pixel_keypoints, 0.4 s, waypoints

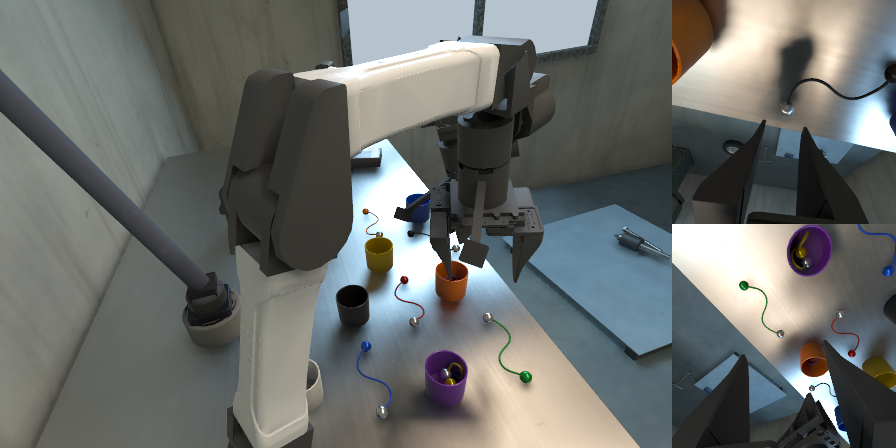R 188 63 496, 19 78 60, -96 2 28, 75. L 234 19 752, 39 73 56, -23 -52 83, 36. Camera 507, -11 -82 -56

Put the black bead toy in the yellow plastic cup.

R648458500 L605464523611521521625545523
